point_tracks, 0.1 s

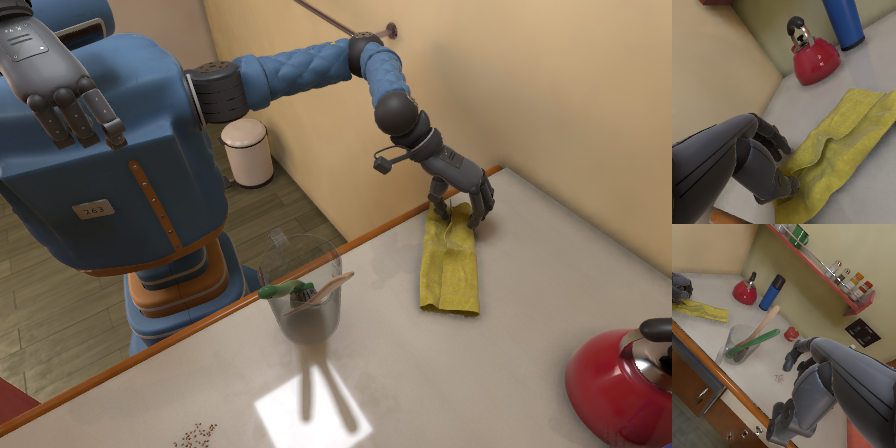R -280 -98 497, 5 67 74, 68 52 -52, 28, tips 17 16 108, 27 77 109, 6 44 75, -13 40 66. L 223 -14 767, 20 72 66, -88 -16 45, 32, tips 17 -22 124, 26 -71 125, 6 -71 125, -15 -71 121. Camera 602, -5 -67 -74
0: (39.4, 37.9, 0.408)
1: (89.2, 131.4, 0.509)
2: (105.0, 148.6, 0.484)
3: (0.017, 0.016, 0.108)
4: (0.027, 0.077, 0.109)
5: (0.006, 0.044, 0.075)
6: (-0.013, 0.040, 0.066)
10: (457.1, 161.2, 0.687)
11: (443.4, 213.2, 0.778)
12: (472.6, 217.8, 0.755)
13: (0.017, -0.022, 0.124)
14: (0.026, -0.071, 0.125)
15: (0.006, -0.071, 0.125)
16: (-0.015, -0.071, 0.121)

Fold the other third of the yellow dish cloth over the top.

0: (39.2, 37.7, 0.408)
1: (89.1, 131.2, 0.509)
2: (104.8, 148.5, 0.484)
5: (0.006, 0.044, 0.074)
6: (-0.013, 0.041, 0.066)
10: (452.7, 155.6, 0.682)
11: (439.4, 208.7, 0.773)
12: (468.8, 213.1, 0.749)
14: (0.026, -0.072, 0.125)
